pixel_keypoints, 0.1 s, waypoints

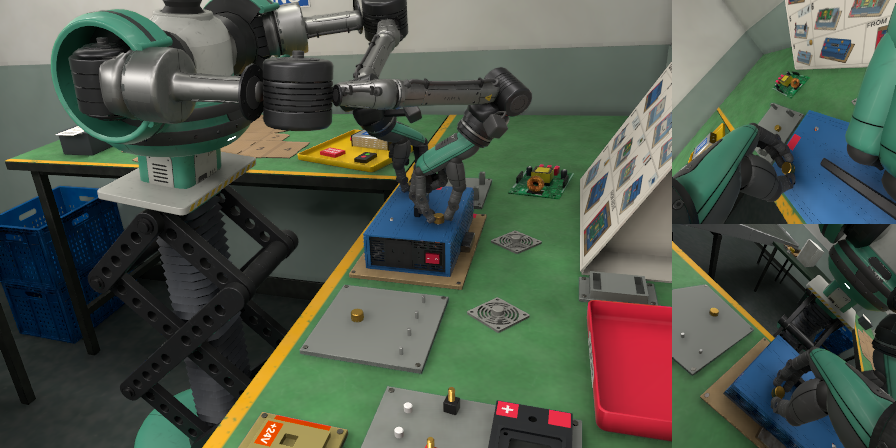R 173 -20 986, 9 91 40, -97 -1 22, 14, tips 16 31 125, 25 59 126, 6 61 125, -10 43 56, -22 42 51. L 144 -79 1131, 9 91 41, -72 35 -60, 13, tips 14 -33 124, 24 -60 125, 6 -61 126, -10 -42 56, -22 -42 51. Base. Camera 492, -8 -91 -41

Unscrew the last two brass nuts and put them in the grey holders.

R599378501614483494588478508t500493499i500509499m500507500r500499503l500498502 L570347501563442502582434500t500507500i500493500m500492500r500501503l500501502 B500500500
